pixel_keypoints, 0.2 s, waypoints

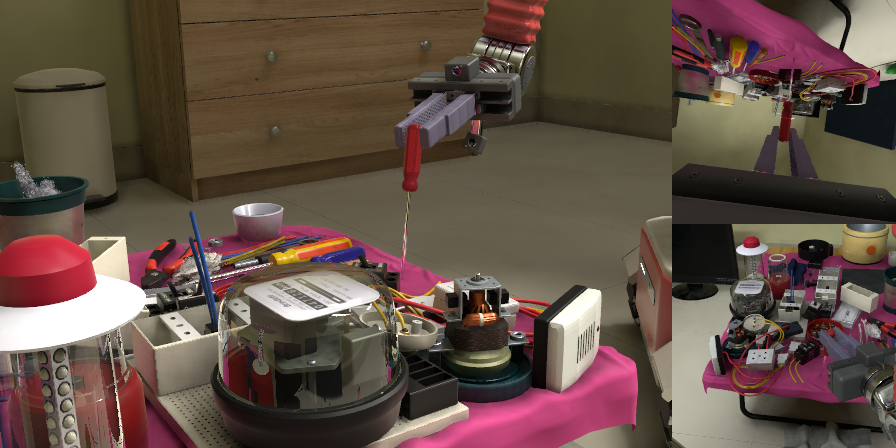R 88 -98 888, -50 42 -76, 86 11 -50, 18. Camera 307, -3 -96 -27

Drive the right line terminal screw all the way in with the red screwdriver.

R619293490567369501595372504
